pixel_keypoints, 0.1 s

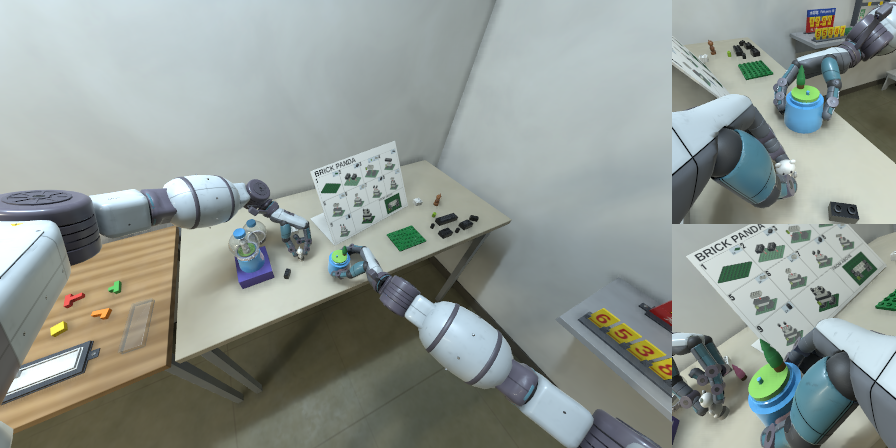R 16 136 792, -82 16 55, 31 -67 67, 72, tips 22 10 153, 30 101 155, 6 104 155. L -132 98 817, 12 95 27, -97 18 -18, 2, tips 21 -42 154, 24 -76 155, 9 -54 93. Head 3 45. Camera 691, 0 -71 -71

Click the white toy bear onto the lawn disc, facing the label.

R534552500500569506506543494t501525498i500484498m500492499 L457492500462540501465538499t501497499i500503499m499500500
